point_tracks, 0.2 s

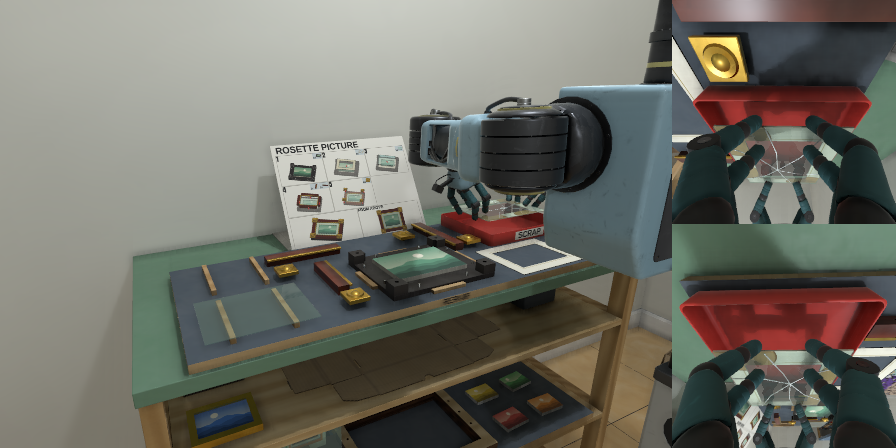R 535 -67 1226, -35 93 13, 40 27 -88, 44, tips 18 -30 131, 19 30 131, -19 30 131, -19 -30 131. L 368 -40 1159, 39 81 43, -41 -27 87, 44, tips 19 30 131, 19 -30 131, -19 -30 131, -19 30 131. Base. Camera 416, -2 -95 -31
0: (538.3, 160.3, 1.211)
1: (512.7, 197.4, 1.254)
2: (530.1, 202.3, 1.198)
3: (0.018, -0.030, 0.131)
4: (0.019, 0.030, 0.131)
5: (-0.019, 0.030, 0.131)
6: (-0.019, -0.030, 0.131)
10: (458.9, 170.0, 1.107)
11: (462.7, 205.6, 1.187)
12: (478.9, 211.2, 1.131)
13: (0.019, 0.030, 0.131)
14: (0.019, -0.030, 0.131)
15: (-0.019, -0.030, 0.131)
16: (-0.019, 0.030, 0.131)
base: (0.000, 0.000, 0.000)

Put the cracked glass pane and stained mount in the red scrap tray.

0: (537.7, 160.4, 1.210)
1: (511.6, 197.3, 1.253)
2: (529.5, 202.4, 1.196)
3: (0.018, -0.031, 0.131)
4: (0.019, 0.032, 0.132)
10: (460.5, 169.9, 1.107)
11: (464.4, 205.2, 1.188)
12: (481.0, 210.9, 1.131)
13: (0.018, 0.031, 0.131)
16: (-0.019, 0.030, 0.132)
base: (0.000, -0.005, 0.000)
